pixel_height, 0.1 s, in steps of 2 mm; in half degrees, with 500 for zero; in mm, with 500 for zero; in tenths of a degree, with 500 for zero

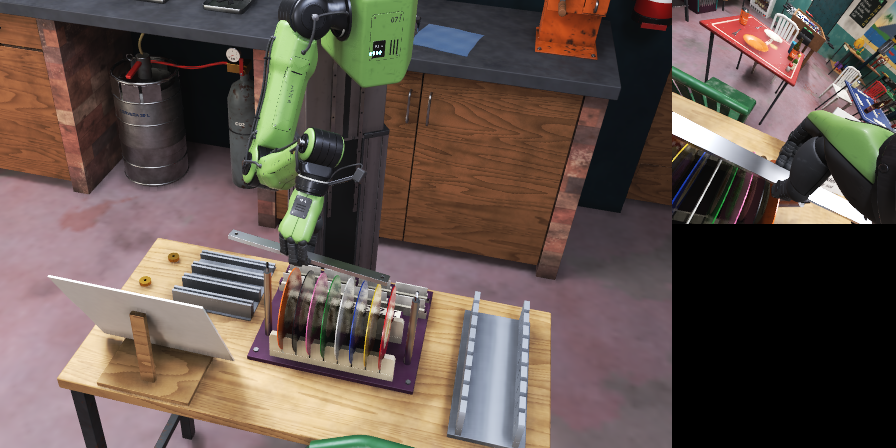R -22 910 1081, 3 99 10, -43 10 -90, 17, tips 10 18 125, 20 49 121, 7 50 119, -10 40 66. Base. Camera 1956, 2 60 80, 100 -4 0

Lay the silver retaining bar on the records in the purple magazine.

R305258524500500500485t502516497i500496499m498492495r500500500 B500500547
